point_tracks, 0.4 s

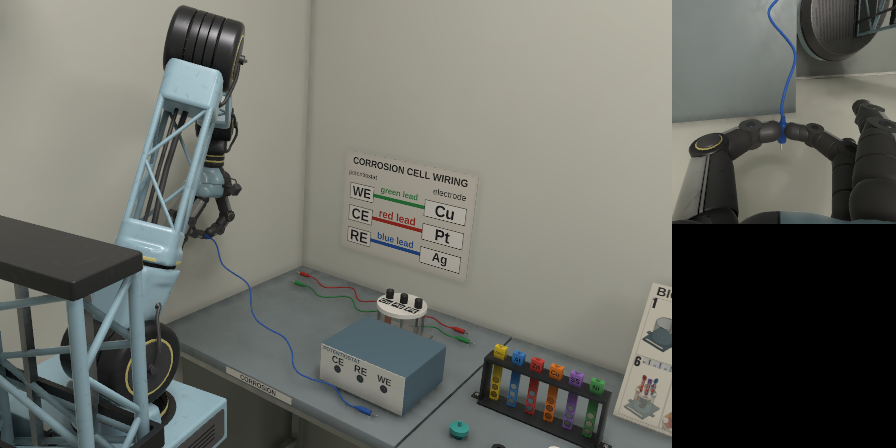R -319 31 1563, -13 96 23, -65 9 -75, 2, tips 0 -15 158, 30 98 175, 0 10 160, -30 98 175. Base. Camera 1597, 5 -95 -31
0: (208.0, 187.3, 1.535)
1: (207.3, 235.1, 1.571)
2: (199.8, 236.1, 1.554)
3: (0.000, -0.015, 0.158)
4: (0.030, 0.098, 0.175)
5: (0.000, 0.010, 0.160)
6: (-0.030, 0.098, 0.175)
base: (0.000, 0.000, 0.000)

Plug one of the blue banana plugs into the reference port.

0: (220.2, 140.9, 1.524)
1: (218.6, 190.2, 1.558)
2: (211.6, 190.4, 1.544)
3: (0.000, 0.004, 0.145)
4: (0.030, 0.097, 0.176)
5: (0.000, -0.020, 0.137)
6: (-0.030, 0.097, 0.176)
